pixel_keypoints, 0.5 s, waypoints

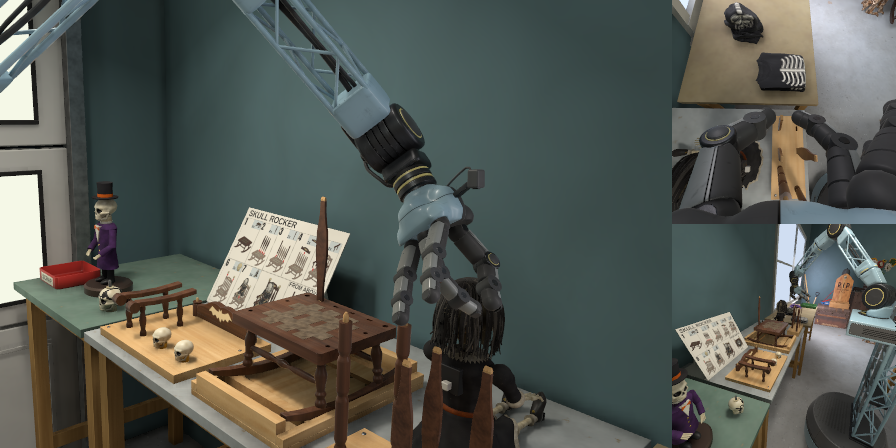R 195 102 842, 41 84 -36, -74 7 -67, 21, tips 0 -23 176, 30 125 157, 0 21 178, -30 124 157. Camera 589, 4 -98 -21

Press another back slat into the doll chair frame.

R603594504653702507635714503t500500500i500500501m500500500r500500501
